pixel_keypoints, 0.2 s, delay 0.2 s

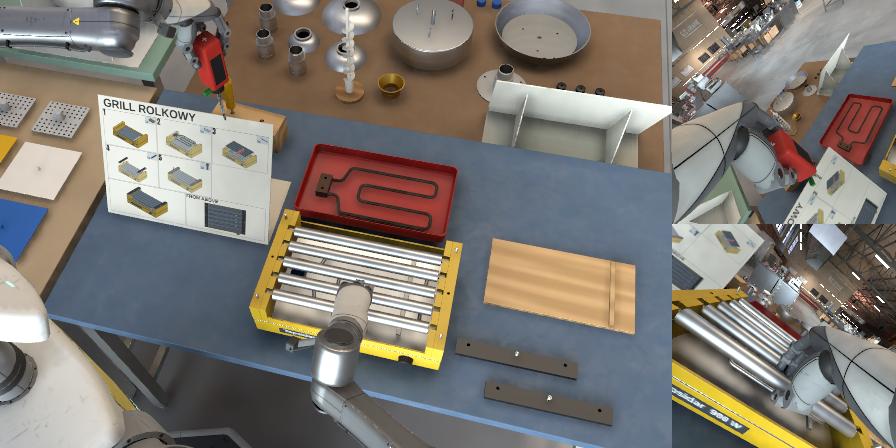R 32 175 1276, 12 30 95, 21 -94 27, 28, tips 15 28 134, 25 73 135, 7 72 134, -11 72 131. L -238 -316 1171, 4 54 84, -66 65 -38, 36, tips 14 -24 134, 26 -75 135, 7 -76 135, -11 -47 60. Base. Camera 1280, -4 -54 -84

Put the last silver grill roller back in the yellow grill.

R508601479511638480517599482t499498500i500501500m500504501r500502500 L358165499364255502380238497t506463487i498517495m500519492r500501500 B500500500
